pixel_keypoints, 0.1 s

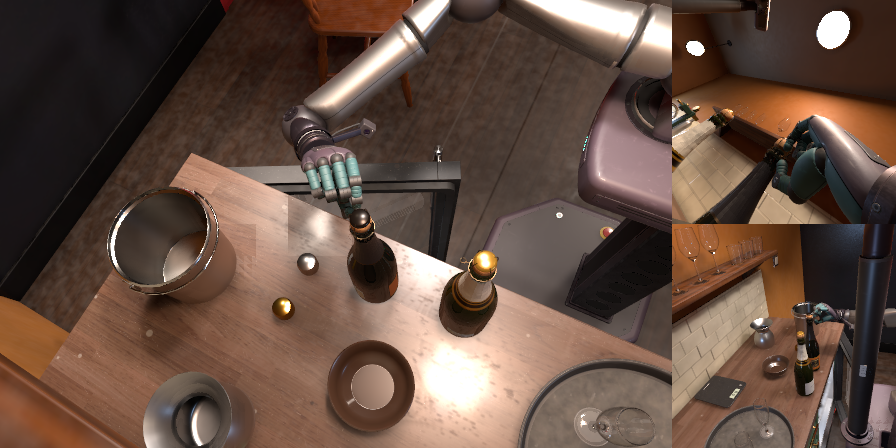R 27 -11 712, 27 93 -24, 12 -28 -95, 6, tips 18 32 107, 18 62 108, 6 44 74, -10 40 66, -21 39 60. Camera 1855, -14 -38 -92

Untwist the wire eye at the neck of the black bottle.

R490375505519484503515481509t500500500i500500500m500500500r500500500l500500500
